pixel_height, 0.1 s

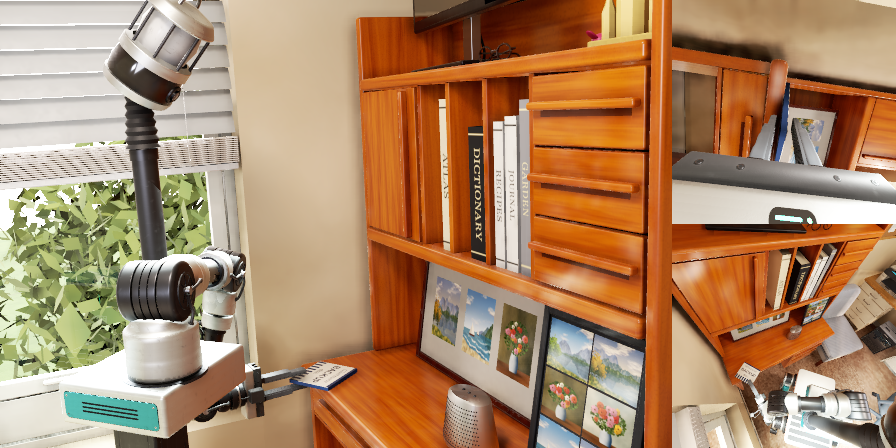R -134 701 1710, 89 0 46, 0 -100 0, 28. Camera 707, -1 17 99, 100 6 0

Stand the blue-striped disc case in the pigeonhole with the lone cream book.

R300377006500500500497
